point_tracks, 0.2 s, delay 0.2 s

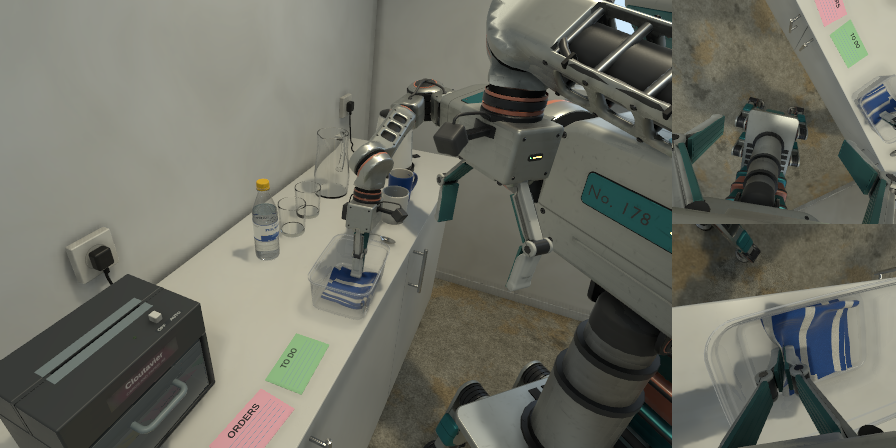R 52 111 1006, -10 93 35, -35 30 -89, 3. L 182 34 538, -3 85 53, -34 -51 79, 144. Camera 656, 3 -85 -53
0: (362.4, 222.9, 0.964)
1: (357.9, 266.9, 1.017)
2: (355.1, 270.6, 0.996)
10: (496.5, 163.7, 0.474)
11: (440.8, 217.5, 0.603)
12: (518.0, 288.7, 0.472)

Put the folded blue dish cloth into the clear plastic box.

0: (361.9, 217.0, 0.950)
1: (359.2, 259.1, 1.016)
2: (353.8, 266.7, 0.978)
10: (496.4, 163.7, 0.474)
11: (440.8, 217.5, 0.603)
12: (518.0, 288.8, 0.472)
